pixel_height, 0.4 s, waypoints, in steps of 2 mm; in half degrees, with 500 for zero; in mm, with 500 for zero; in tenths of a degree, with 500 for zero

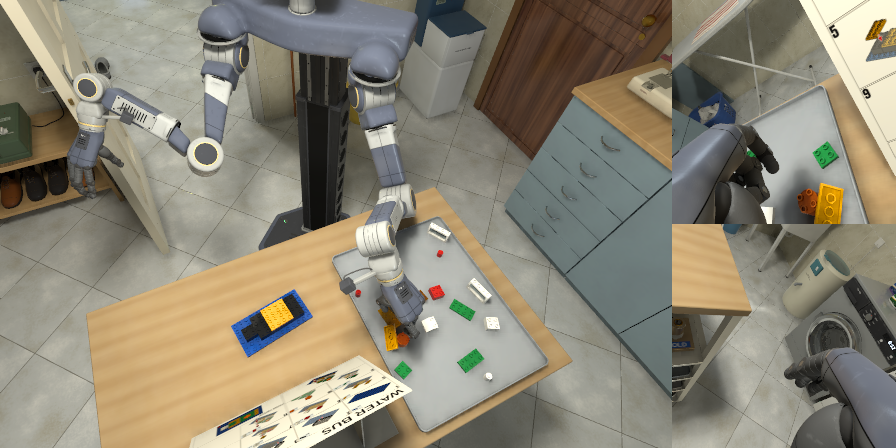R -594 804 699, 0 100 0, -36 0 -93, 96, tips 15 -12 123, 21 106 124, 4 106 125, -13 107 122, -28 104 102. L 171 864 333, 1 100 1, -65 0 76, 34, tips 15 -13 110, 15 -80 111, 6 -44 74, -10 -40 66, -22 -39 59. Base. Camera 1845, 3 82 58, 100 -4 0

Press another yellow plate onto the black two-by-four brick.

R105177521500500500500 L392326471518548480500t500500500i500500500m500500500r500500500l500500499 B500500500
